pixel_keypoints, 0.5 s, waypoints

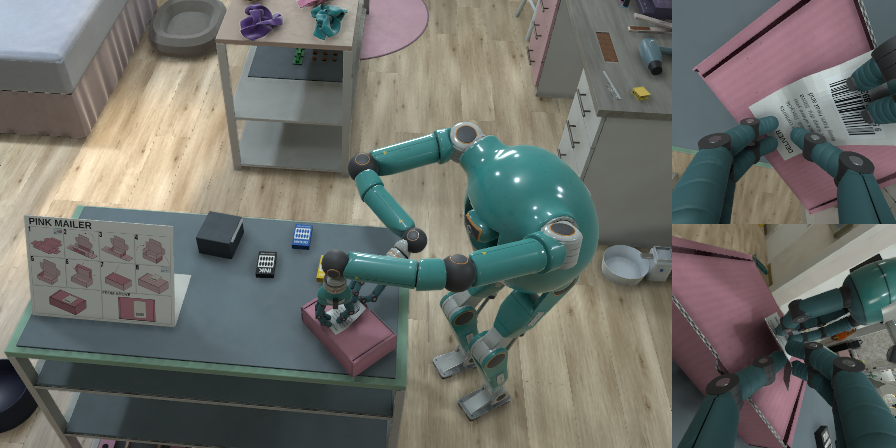R 56 207 1881, -71 69 -16, -53 -67 -52, 0, tips 0 -6 145, 12 9 146, -12 12 146. L -6 260 1856, -2 69 72, 100 -3 6, 12, tips 0 15 146, 12 -14 147, -12 -13 147. Base. Camera 2467, 0 -68 -73

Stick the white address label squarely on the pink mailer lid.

R548566500520616501515607499t500500499i500502500m500502500 L498607506508646506486647506t500514504i500489504m500485504 B500500500
